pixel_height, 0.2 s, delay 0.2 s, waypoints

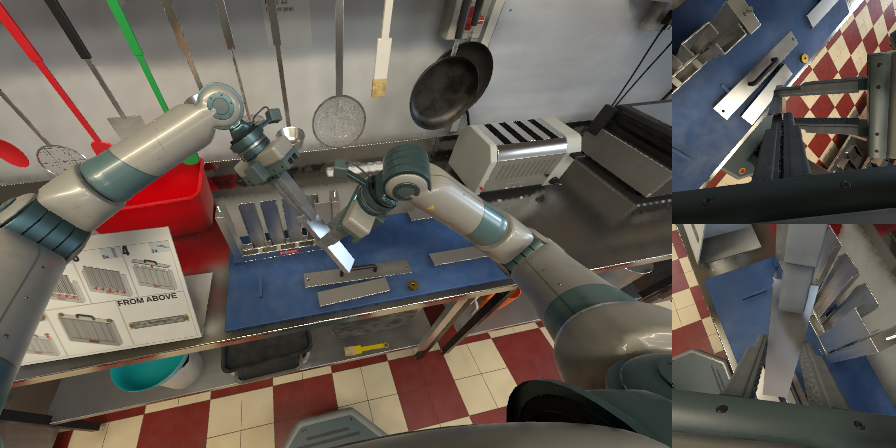R -20 484 386, -50 84 19, 36 0 93, 41. L -60 428 401, 53 82 -20, 76 -57 -30, 1. Base. Head -12 49. Camera 710, 0 75 66, 100 0 0

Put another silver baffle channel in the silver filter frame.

R327234226500500500523 L308213282500500500499 B500500500 E501500
